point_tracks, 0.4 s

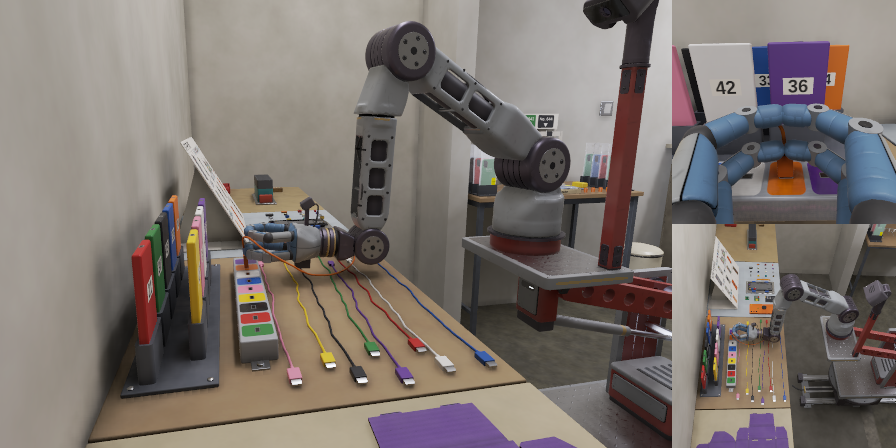R -180 33 914, -97 -3 -24, -23 -21 95, 0, tips 18 -6 130, 18 4 130, -18 7 131, -18 -8 131. Base. Camera 310, 0 -98 -21
0: (303.3, 241.2, 0.943)
1: (242.2, 241.4, 0.905)
2: (241.8, 238.9, 0.924)
3: (0.018, -0.006, 0.130)
4: (0.018, 0.004, 0.130)
5: (-0.018, 0.007, 0.131)
6: (-0.018, -0.008, 0.131)
base: (0.000, 0.000, 0.000)

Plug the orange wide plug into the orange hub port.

0: (304.0, 248.5, 0.946)
1: (243.1, 249.6, 0.908)
2: (242.7, 246.9, 0.927)
3: (0.018, 0.002, 0.125)
4: (0.018, -0.009, 0.121)
5: (-0.018, -0.008, 0.121)
6: (-0.018, 0.008, 0.121)
